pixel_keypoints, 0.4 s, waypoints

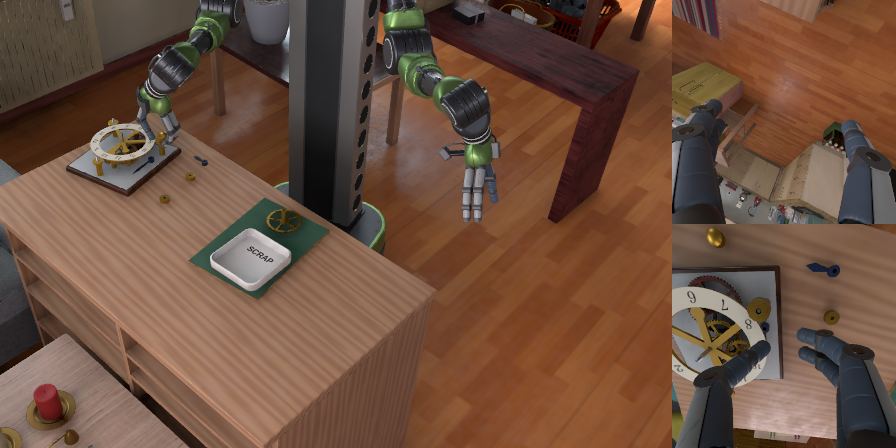R -460 -225 1966, -5 74 67, 91 31 -28, 29, tips 0 -24 145, 12 22 146, -12 23 146. L 309 -39 1585, 11 96 25, 47 -28 84, 126, tips 0 75 145, 12 -74 147, -12 -74 147. Base. Camera 2073, 4 -74 -67

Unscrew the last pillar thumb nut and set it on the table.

R318293513318347513329357512t500500500i500500500m500500501 L641386500655458500634483500 B500500500
